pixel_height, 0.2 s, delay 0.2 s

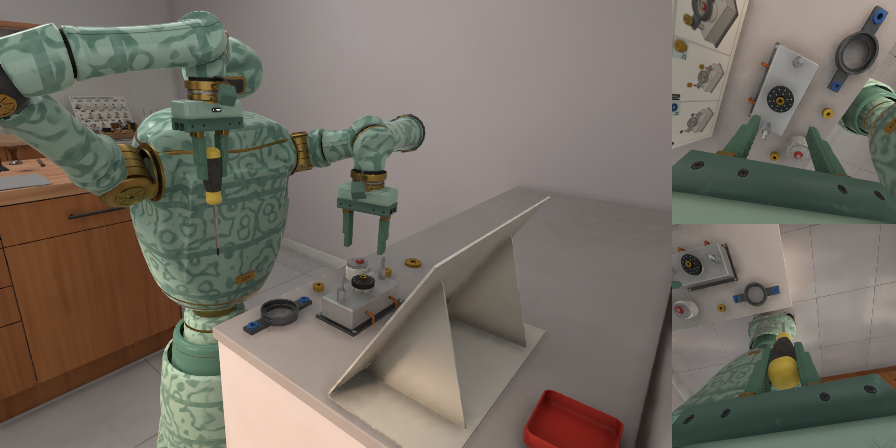R -216 151 717, -1 100 1, -64 0 -77, 29. L 66 306 777, -1 100 1, -87 -1 50, 64. Base. Camera 447, 1 32 95, 100 -2 0

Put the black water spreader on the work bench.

R211170296500500500490 L364272086499500500500 B500500500
